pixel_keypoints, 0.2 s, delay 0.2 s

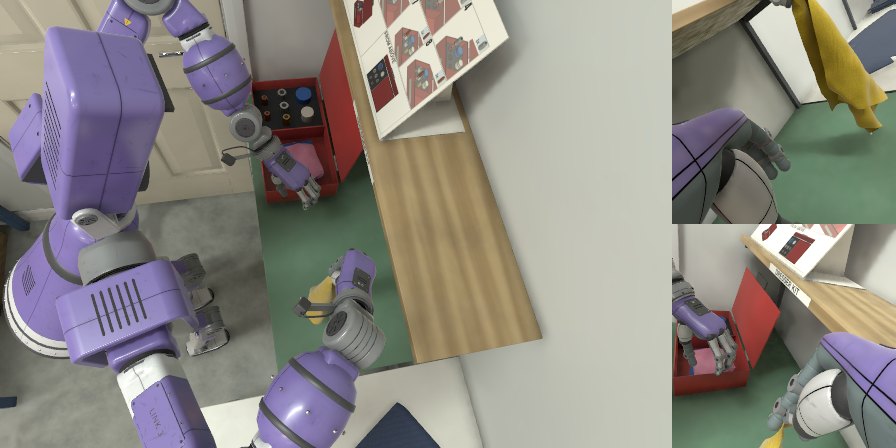R -1 90 794, -33 11 94, 47 -84 27, 0, tips 10 56 119, 20 40 122, 2 59 129, -13 47 122. L -100 -63 999, 6 50 86, -85 -43 31, 52, tips 15 -13 124, 21 -80 125, 4 -80 125, -12 -81 122. Base. Camera 1113, 11 -35 -93

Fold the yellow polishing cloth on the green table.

Rt509525485i498485491m502479490r500500500 L451415500446451501472471499t500501500i499499500m500499500r500500500 B500500500
